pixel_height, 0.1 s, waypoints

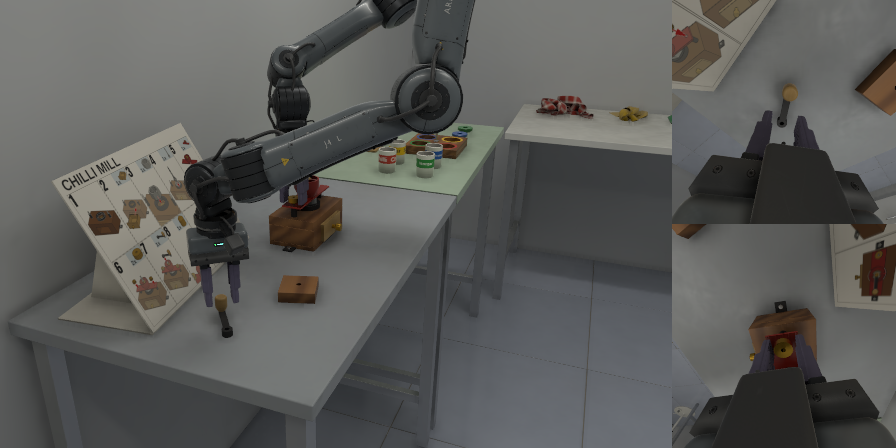R -94 465 1276, 0 100 0, -94 0 35, 33. L -196 519 929, 0 100 0, 95 0 31, 34. Base. Camera 581, 0 38 92, 100 0 0

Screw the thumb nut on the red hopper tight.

R292197115500443500500 L221294062 B500500500
